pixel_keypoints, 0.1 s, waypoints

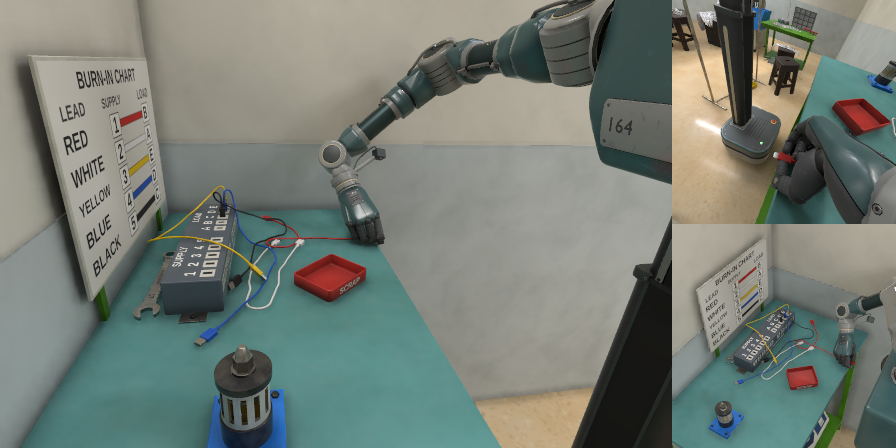R 98 42 895, 33 84 43, 21 38 -90, 3, tips 18 33 107, 19 58 108, 7 43 74, -10 40 66, -21 39 59. Base. Camera 1194, 4 -92 -39

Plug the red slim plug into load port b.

R525459499540522496542527504t501508495i501493495m500500497r500500497l500500498 B500500500
